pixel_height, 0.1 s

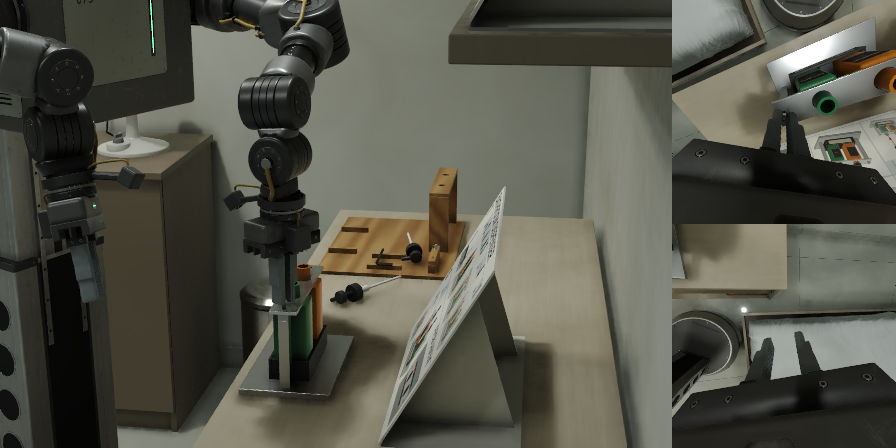R -319 490 1335, 18 96 -22, 3 -23 -97, 30. L -85 572 1531, -1 100 -1, 70 1 71, 9. Camera 733, 0 29 96, 100 1 0

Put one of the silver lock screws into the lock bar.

R092289243 L283297156500500500491
